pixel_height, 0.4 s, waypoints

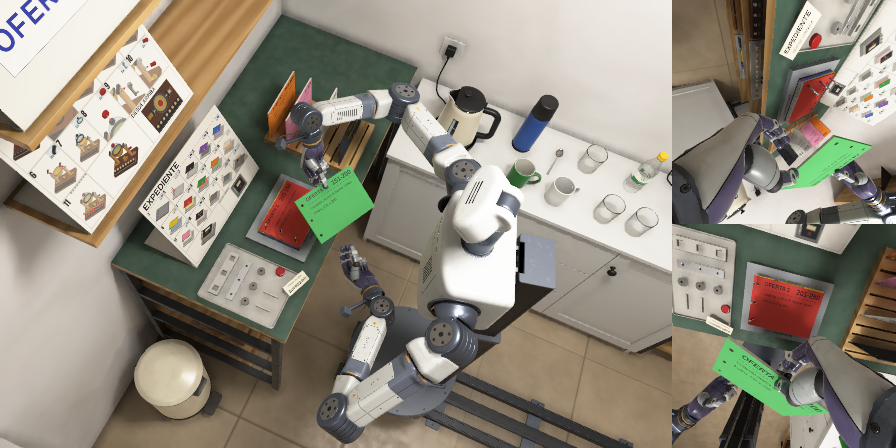R 105 1450 869, 56 48 -67, -33 88 35, 0, tips 15 40 123, 22 54 125, 6 53 125, -11 43 56, -22 42 51. L 187 1539 704, -27 -37 89, 24 -92 -31, 38, tips 15 -20 125, 24 -74 125, 6 -74 125, -10 -40 66, -21 -39 59. Camera 1703, 9 89 45, 100 -10 0

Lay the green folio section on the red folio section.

R321198233492505490500t505539477i497479489m499479487r501499500l500500500 L347248164499500500501m500500501r500500500l500500500
